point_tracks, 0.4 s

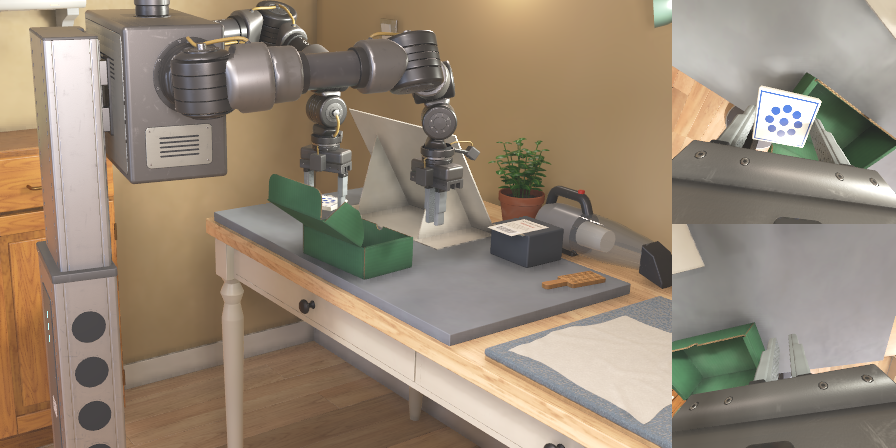R 207 -13 2020, -1 96 29, 61 24 -75, 15. L -24 -56 2212, -1 96 29, 86 16 -49, 74. Base. Camera 733, 1 -96 -29
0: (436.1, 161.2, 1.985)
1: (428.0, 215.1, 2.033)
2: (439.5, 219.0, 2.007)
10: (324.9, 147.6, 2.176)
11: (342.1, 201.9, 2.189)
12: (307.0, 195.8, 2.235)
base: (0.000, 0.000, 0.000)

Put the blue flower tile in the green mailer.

0: (436.0, 161.2, 1.985)
1: (427.9, 215.2, 2.033)
2: (439.5, 219.0, 2.007)
10: (352.7, 156.3, 2.097)
11: (364.9, 213.4, 2.102)
12: (339.3, 205.2, 2.162)
base: (0.000, 0.000, -0.001)
